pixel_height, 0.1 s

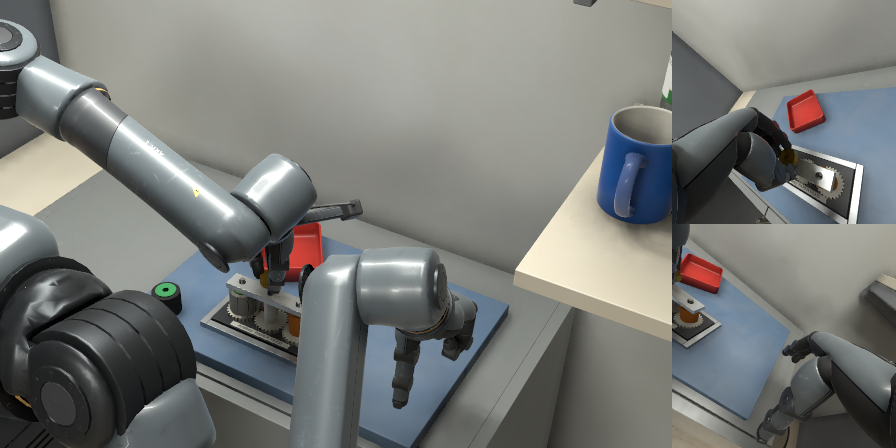R 109 765 788, 0 100 0, 52 0 86, 96, tips 17 -13 122, 29 106 123, 6 107 125, -13 40 67. L -74 772 954, 1 100 1, 32 0 -95, 20, tips 17 -29 123, 25 -67 125, 6 -64 125, -14 -42 57. Camera 885, 1 59 81, 100 -1 0

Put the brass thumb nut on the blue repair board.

R423362120500500500495t500508502i499492501m500491500r500500500 L266266118500514500484t502489497i499508498m500503499r500500500
